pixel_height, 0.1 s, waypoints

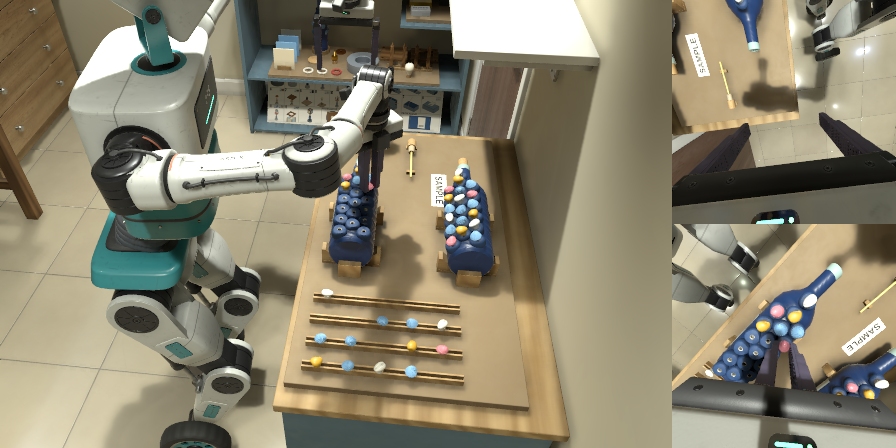R 76 834 1000, 0 100 0, 86 0 51, 19. L 26 734 1360, 0 100 0, -99 0 11, 128. Base. Camera 988, 0 69 72, 100 0 0

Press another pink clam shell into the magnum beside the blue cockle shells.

R369184150499500500510 L345064254499501500500 B500500500
